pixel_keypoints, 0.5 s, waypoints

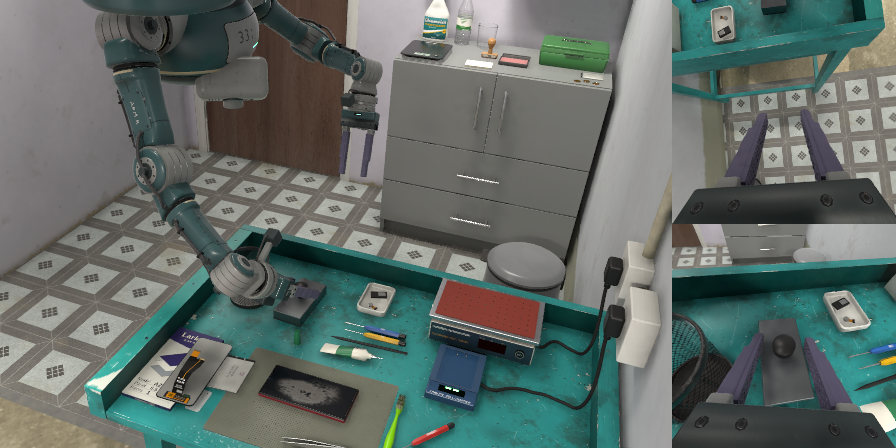R -68 127 1230, 45 18 87, 81 33 -49, 52. L 40 -125 1439, -13 99 10, -93 -16 33, 42. Camera 1497, 4 -85 -52

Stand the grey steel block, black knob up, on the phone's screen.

R433585504460590496472599511 L523342500
